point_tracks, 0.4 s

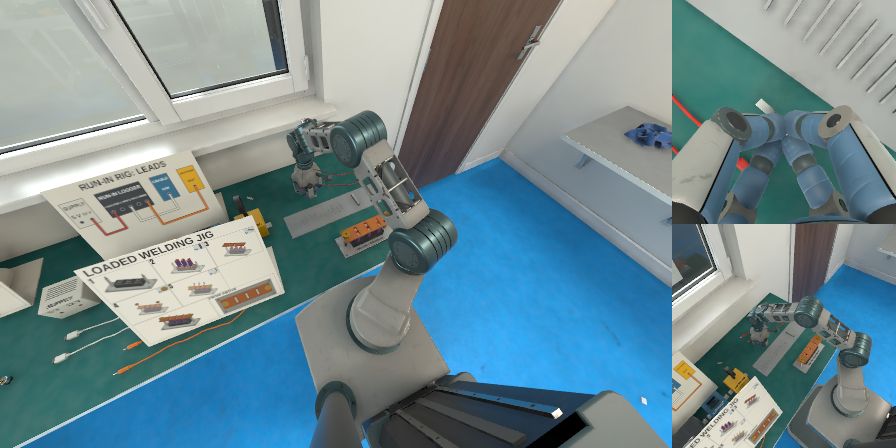R -111 -127 935, 0 53 85, -95 26 -16, 0, tips 0 -8 158, 11 0 159, 0 9 158, -12 0 159. Base. Head -23 57. Camera 769, 0 -54 -84
0: (305.1, 171.5, 0.833)
1: (310.7, 191.9, 0.936)
2: (306.1, 193.0, 0.933)
3: (0.000, -0.008, 0.158)
4: (0.011, 0.000, 0.159)
5: (0.000, 0.009, 0.158)
6: (-0.012, 0.000, 0.159)
base: (0.000, 0.000, 0.000)
head: (-0.399, 1.001)

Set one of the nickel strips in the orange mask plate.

0: (318.6, 165.5, 0.767)
1: (323.1, 188.8, 0.869)
2: (317.9, 188.8, 0.869)
3: (0.000, -0.006, 0.157)
4: (0.006, 0.000, 0.157)
5: (0.000, 0.006, 0.157)
6: (-0.006, 0.000, 0.156)
head: (-0.398, 0.999)
